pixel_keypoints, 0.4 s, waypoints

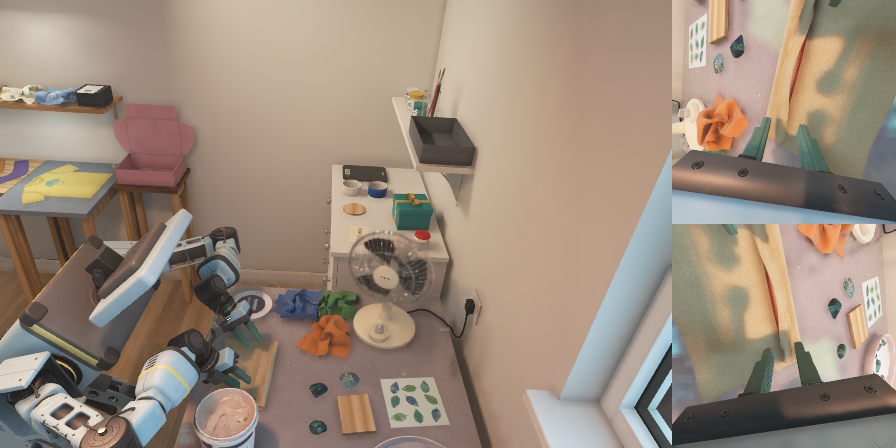R -262 437 1325, 56 62 55, 83 -47 -31, 30. L -255 356 1461, 55 80 26, -83 47 32, 37. Base. Camera 1129, 6 -85 -52

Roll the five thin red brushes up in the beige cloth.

R394700493402733505428724504 L410623494412679492435671493 B500500500
